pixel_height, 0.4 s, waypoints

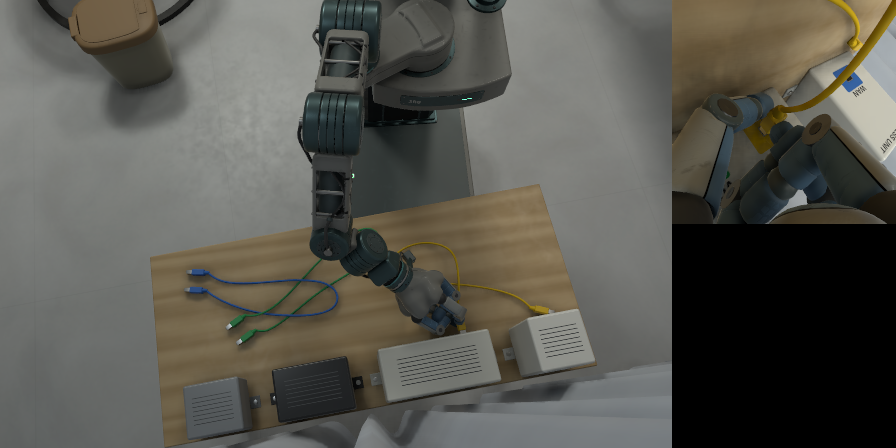R 193 1156 176, 75 52 -41, 47 -85 -23, 4, tips 0 -26 164, -23 0 95, 0 -3 147, 15 0 124. Base. Camera 1211, -5 95 32, 100 5 0

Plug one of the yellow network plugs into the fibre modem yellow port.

R460321055500500500496t500513496i500500503m500494496r502500497
